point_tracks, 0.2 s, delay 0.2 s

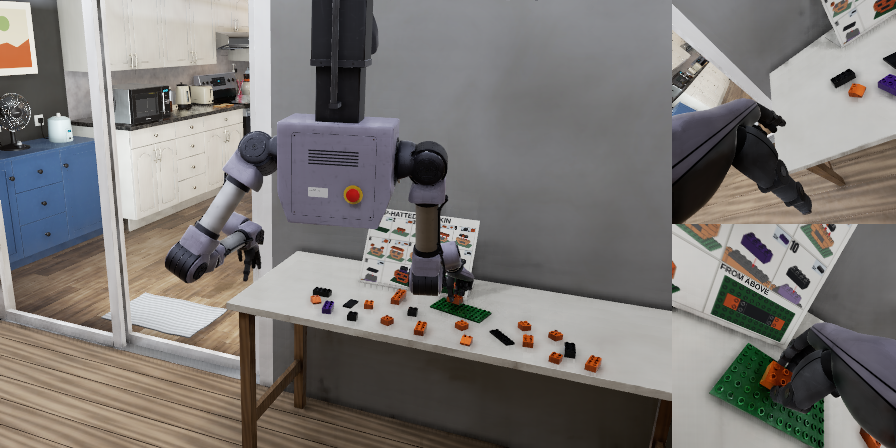R 418 256 2170, -3 95 32, 63 -22 74, 25, tips 15 27 124, 22 67 125, 5 67 125, -12 42 56, -28 39 51. L -287 160 2084, -2 95 30, -18 29 -94, 96, tips 15 12 123, 26 -105 124, 5 -106 125, -16 -106 122, -40 -102 103. Base. Camera 929, 2 -95 -30
0: (457.0, 264.0, 2.132)
1: (450.6, 297.6, 2.153)
2: (456.9, 293.6, 2.187)
3: (0.015, 0.027, 0.124)
4: (0.022, 0.067, 0.125)
5: (0.005, 0.067, 0.125)
6: (-0.012, 0.042, 0.056)
7: (-0.028, 0.039, 0.051)
10: (249.5, 236.8, 2.048)
11: (244.7, 276.8, 2.029)
12: (255.3, 264.4, 2.138)
13: (0.015, 0.012, 0.123)
14: (0.026, -0.105, 0.124)
15: (0.005, -0.106, 0.125)
16: (-0.016, -0.106, 0.122)
17: (-0.040, -0.102, 0.103)
base: (0.000, 0.000, 0.000)

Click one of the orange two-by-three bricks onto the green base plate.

0: (456.9, 265.9, 2.134)
1: (451.4, 298.8, 2.161)
2: (455.7, 296.0, 2.184)
3: (0.019, 0.059, 0.111)
4: (0.020, 0.048, 0.119)
5: (0.005, 0.051, 0.118)
6: (-0.011, 0.041, 0.057)
7: (-0.027, 0.039, 0.052)
10: (249.6, 236.8, 2.048)
11: (244.7, 276.8, 2.029)
12: (255.3, 264.4, 2.138)
